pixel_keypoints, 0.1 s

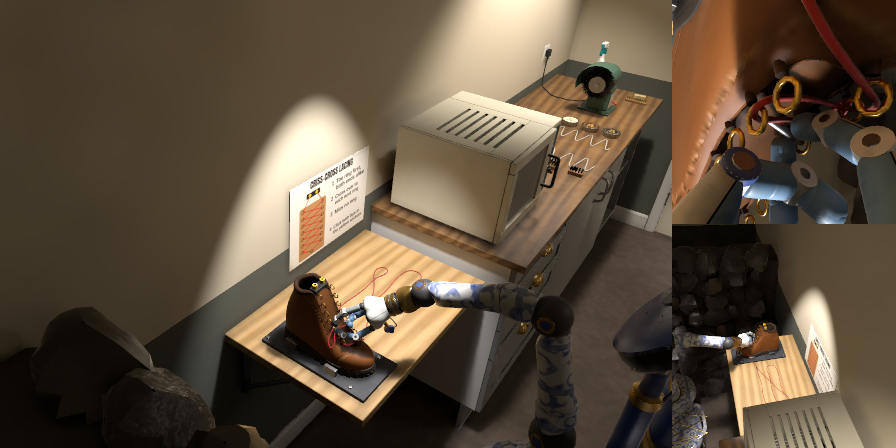R 6 275 1608, -90 38 23, -14 25 -96, 18, tips 0 28 101, 12 7 146, -8 4 147. Base. Camera 2038, 5 -84 -54

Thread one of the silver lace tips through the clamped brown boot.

R541629501501647498500654503t500499497i500501500m502502500 B500500500
